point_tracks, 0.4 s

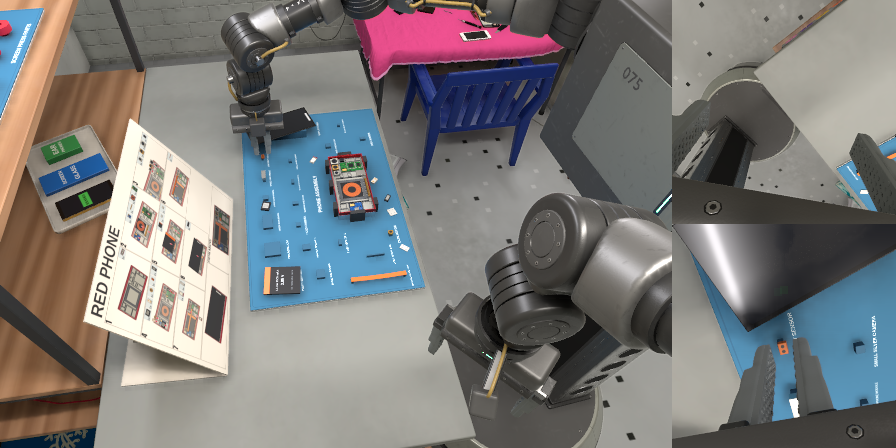R -173 -178 1120, -1 60 80, 99 -12 9, 16. L 176 188 598, -1 60 80, -76 -52 39, 110. Base. Camera 836, 0 -60 -80
0: (254.5, 106.8, 1.024)
1: (253.4, 148.1, 1.119)
2: (268.8, 146.5, 1.122)
10: (503.1, 333.3, 0.502)
11: (432.2, 340.9, 0.624)
12: (522.8, 408.1, 0.573)
base: (0.000, 0.000, 0.000)

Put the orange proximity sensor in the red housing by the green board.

0: (254.9, 111.5, 1.034)
1: (253.9, 152.0, 1.129)
2: (269.2, 150.4, 1.132)
10: (502.7, 333.8, 0.502)
11: (432.0, 341.3, 0.624)
12: (522.5, 408.5, 0.573)
